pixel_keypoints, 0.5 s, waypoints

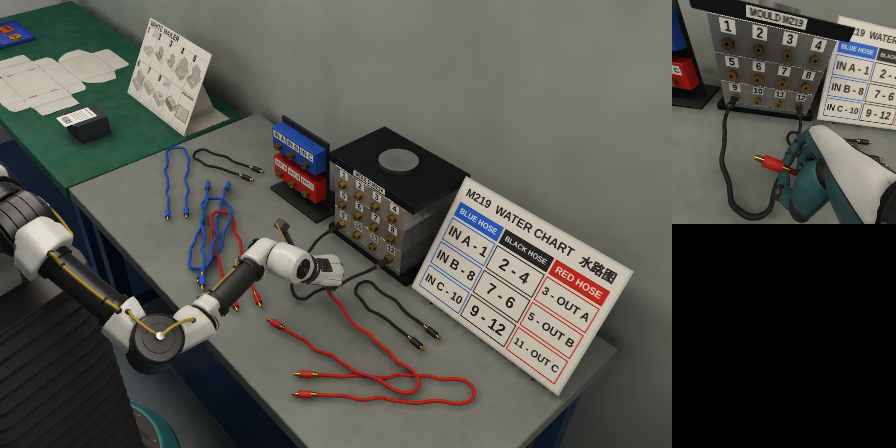R -40 132 1550, -18 45 87, 92 -25 32, 0, tips 16 36 106, 19 56 108, 6 45 63, -10 43 56, -22 42 51. Base. Camera 2010, 1 -77 -64

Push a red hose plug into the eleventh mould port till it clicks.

R496539510491565515499565511t504518489i504483488m500500500r500500500l501499501 B500500500
